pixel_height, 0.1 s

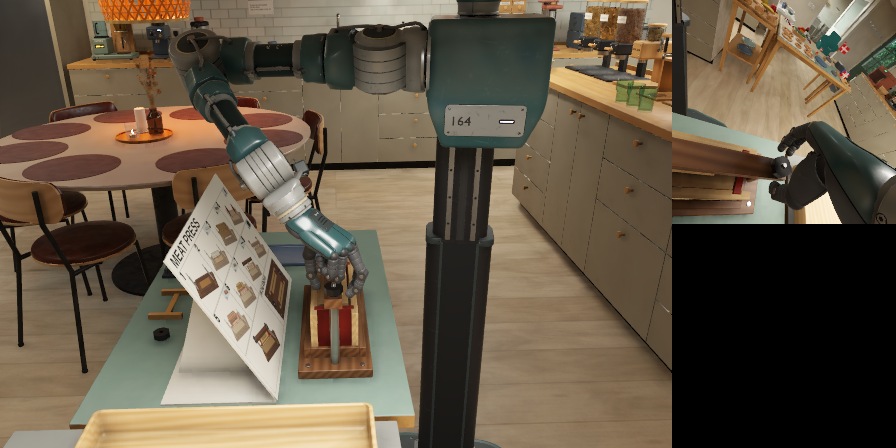R -14 459 837, 0 100 0, 94 0 -33, 45, tips 14 18 124, 24 76 125, 6 79 125, -10 41 61, -21 40 55. Base. Camera 622, -1 38 92, 100 2 0

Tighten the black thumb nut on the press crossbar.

R332284164500457500499t501500500i500500500m500498500r500500502l500500502 B500500500
